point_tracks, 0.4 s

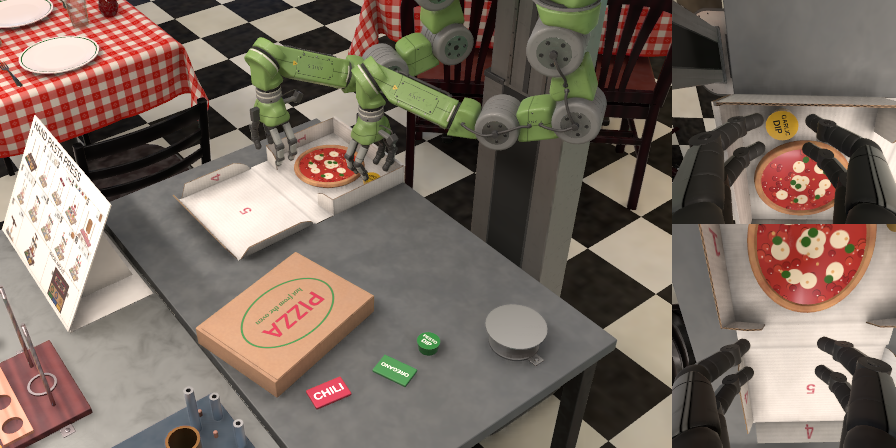R -152 -183 2041, 3 77 63, 60 49 -63, 75, tips 18 -45 147, 18 45 147, -18 45 147, -18 -45 147. L 86 -139 2034, 3 77 64, -81 39 -44, 46, tips 19 31 146, 18 -31 146, -18 -30 146, -18 31 147. Base. Camera 1241, -3 -77 -63
0: (269.3, 107.0, 1.965)
1: (263.1, 140.6, 2.071)
2: (284.0, 157.3, 2.011)
3: (0.018, -0.045, 0.147)
4: (0.018, 0.045, 0.147)
5: (-0.018, 0.045, 0.147)
6: (-0.018, -0.045, 0.147)
10: (370.0, 125.3, 1.958)
11: (359.3, 171.4, 2.019)
12: (380.5, 161.8, 2.049)
13: (0.019, 0.031, 0.146)
14: (0.018, -0.031, 0.146)
15: (-0.018, -0.030, 0.146)
16: (-0.018, 0.031, 0.147)
base: (0.000, 0.000, 0.000)

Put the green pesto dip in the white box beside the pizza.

0: (269.3, 107.0, 1.965)
1: (263.1, 140.6, 2.071)
2: (284.1, 157.3, 2.011)
4: (0.018, 0.046, 0.147)
6: (-0.018, -0.046, 0.147)
10: (377.9, 134.3, 1.865)
11: (364.2, 183.6, 1.923)
12: (391.1, 171.0, 1.959)
13: (0.019, 0.038, 0.146)
14: (0.018, -0.039, 0.146)
15: (-0.018, -0.039, 0.147)
16: (-0.018, 0.038, 0.146)
